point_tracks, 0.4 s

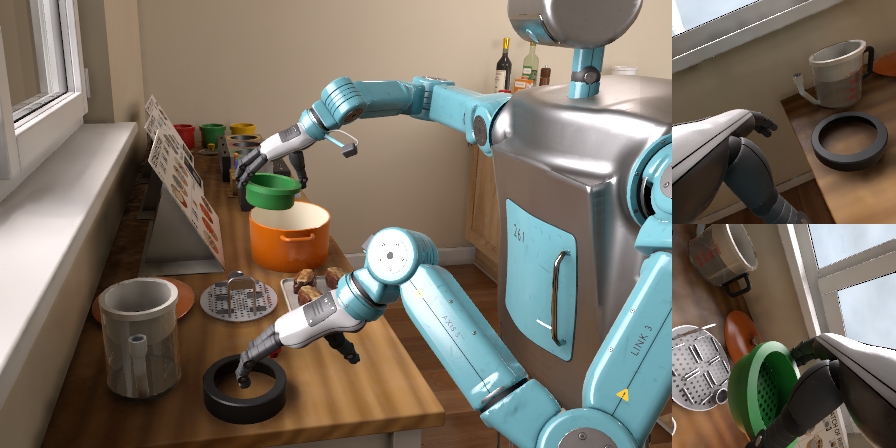R -128 -79 1267, -26 72 65, -92 0 -38, 96, tips 15 -18 120, 21 108 122, 4 107 126. L -48 192 844, -12 79 61, 95 -9 30, 96, tips 15 28 114, 21 -121 114, 4 -121 116. Base. Camera 1269, 2 -95 -30
0: (283.1, 134.5, 1.189)
1: (298.0, 183.7, 1.289)
2: (241.8, 182.5, 1.245)
3: (0.015, -0.018, 0.120)
4: (0.021, 0.108, 0.122)
5: (0.004, 0.107, 0.126)
10: (306.7, 303.7, 0.771)
11: (340.2, 361.5, 0.861)
12: (255.3, 375.0, 0.827)
13: (0.015, 0.028, 0.114)
14: (0.021, -0.121, 0.114)
15: (0.004, -0.121, 0.116)
base: (0.000, 0.000, 0.000)

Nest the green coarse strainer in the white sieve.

0: (287.4, 143.4, 1.189)
1: (296.7, 193.4, 1.288)
2: (242.2, 190.8, 1.235)
3: (0.014, -0.004, 0.124)
4: (0.020, 0.097, 0.125)
5: (0.004, 0.092, 0.127)
10: (306.7, 304.0, 0.771)
11: (340.2, 361.8, 0.861)
12: (255.3, 375.3, 0.827)
13: (0.015, 0.027, 0.113)
15: (0.004, -0.122, 0.115)
